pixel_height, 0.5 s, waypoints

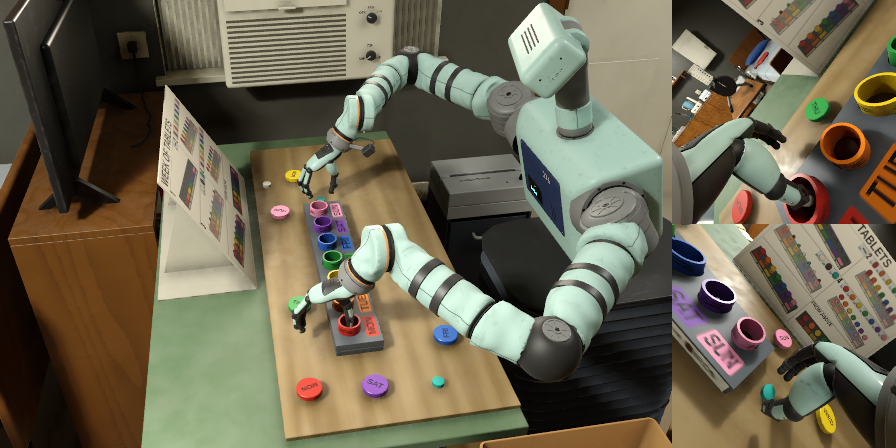R -43 830 1313, 2 100 0, -97 2 -25, 37, tips 13 14 105, 18 64 105, 4 64 105. L -25 826 871, 0 100 0, 100 0 -2, 70, tips 13 2 105, 18 -81 105, 3 -81 105. Base. Camera 871, -1 57 82, 100 1 0

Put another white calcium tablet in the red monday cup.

R319190041500500500499t500500500i500499500m500500500 L326317061500500500501t499500500i500500500m500500500 B500500500
